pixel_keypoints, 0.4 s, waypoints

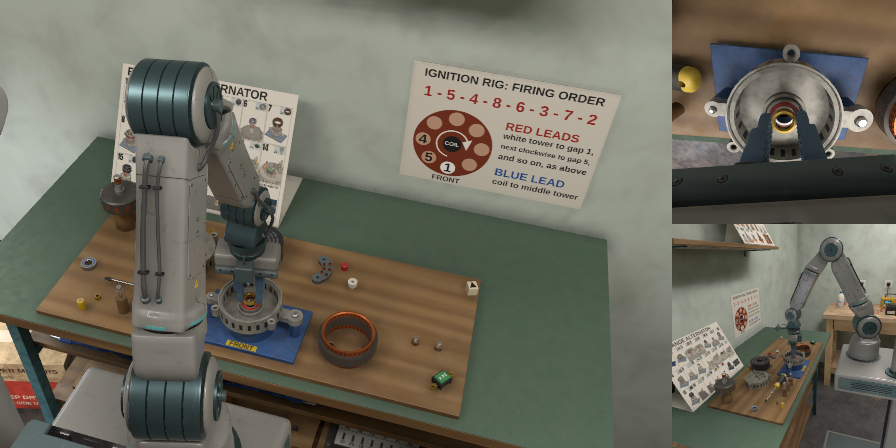R -161 132 1316, -5 74 67, 100 9 -3, 25. Base. Camera 1087, 4 -74 -67

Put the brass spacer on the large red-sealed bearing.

R412540505405607504424609505 B500500500
